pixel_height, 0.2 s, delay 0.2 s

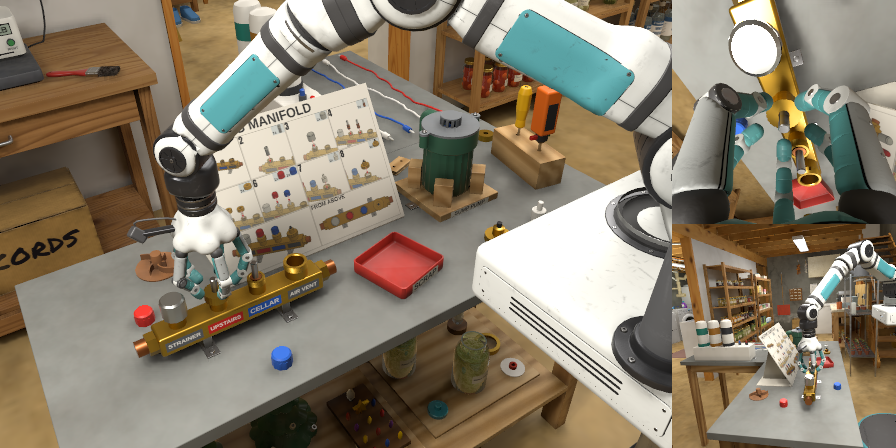R -227 659 756, 1 100 0, 64 0 77, 47, tips 0 -32 147, 30 -10 147, 19 26 147, -18 25 147, -30 -10 147. Base. Camera 783, -2 59 81, 100 4 0

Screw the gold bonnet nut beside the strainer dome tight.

R214283116500439500501t500501500i500500500m499500500r500500500l500500500
